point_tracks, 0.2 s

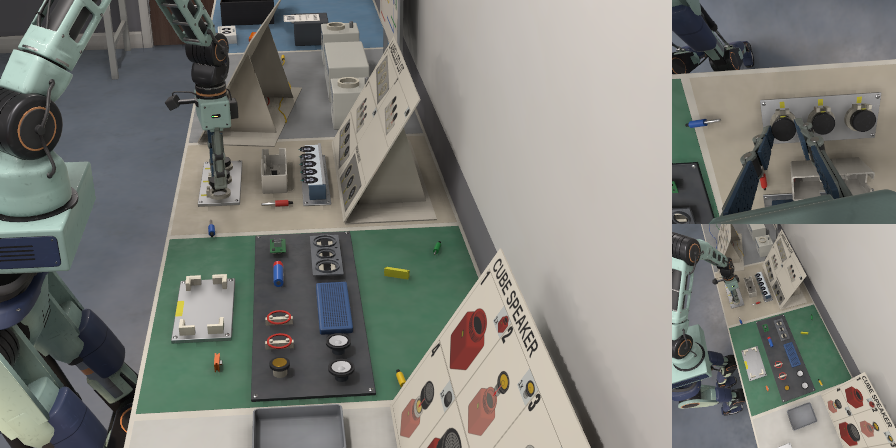R -252 -107 2018, 2 88 47, -26 -45 85, 38. Base. Camera 894, -2 -88 -47
0: (212.9, 121.4, 1.961)
1: (219.7, 179.0, 1.993)
2: (215.5, 168.0, 2.043)
base: (0.000, 0.000, 0.000)

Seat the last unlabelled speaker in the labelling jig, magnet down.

0: (213.0, 126.9, 1.966)
1: (218.4, 180.6, 2.015)
2: (217.0, 176.7, 2.032)
